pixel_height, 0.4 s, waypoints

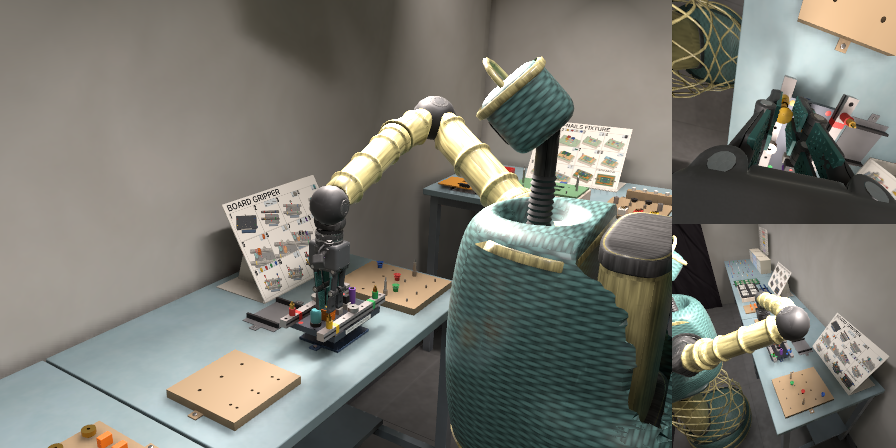R -13 651 1367, 0 100 -1, -81 0 58, 17. Base. Camera 783, 0 32 95, 100 0 0

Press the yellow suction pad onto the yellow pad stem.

R328301129506500511483 B500500500
